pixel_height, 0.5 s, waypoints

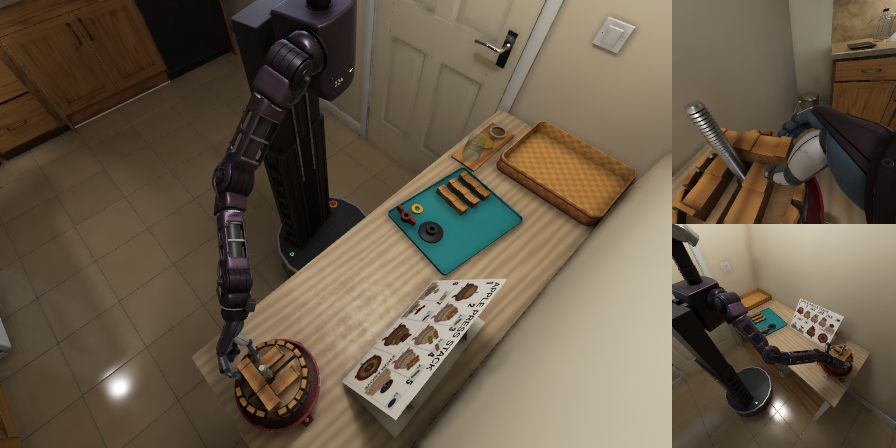R -232 881 158, 50 65 -57, -75 0 -66, 41, tips 13 12 104, 20 66 105, 5 66 105, -9 34 52, -18 33 48. Base. Camera 1066, -2 85 53, 100 2 0

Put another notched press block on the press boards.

R241362225500500500499t500500500i500500500m500500500r500500503l501500502 B500500500
